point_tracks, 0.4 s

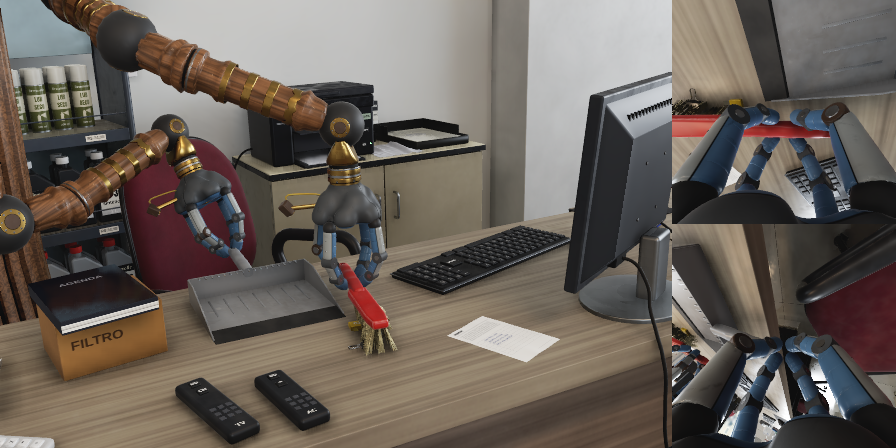R -235 51 1554, 46 89 1, 39 -21 90, 14, tips 0 -17 179, 16 0 179, 0 17 179, -17 0 179. L 27 99 1313, 6 97 25, -83 -9 55, 30, tips 0 26 178, 24 1 178, -1 -24 177, -25 0 177. Camera 523, -5 -96 -28
0: (202.9, 197.5, 1.554)
1: (224.0, 247.9, 1.539)
2: (232.1, 244.3, 1.569)
3: (0.000, -0.017, 0.179)
4: (0.016, 0.000, 0.179)
5: (0.000, 0.017, 0.179)
6: (-0.017, 0.000, 0.179)
10: (345.8, 213.6, 1.284)
11: (338.5, 274.7, 1.327)
12: (361.1, 278.1, 1.300)
13: (0.000, 0.026, 0.178)
14: (0.024, 0.001, 0.178)
15: (-0.001, -0.024, 0.177)
16: (-0.025, 0.000, 0.177)

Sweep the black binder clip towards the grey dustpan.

0: (202.9, 197.5, 1.554)
1: (223.9, 248.0, 1.539)
2: (232.1, 244.3, 1.569)
10: (344.9, 215.0, 1.276)
11: (342.0, 276.1, 1.319)
12: (353.4, 280.4, 1.292)
13: (-0.001, 0.014, 0.172)
14: (0.009, -0.010, 0.169)
15: (0.010, -0.009, 0.169)
16: (-0.012, 0.010, 0.170)
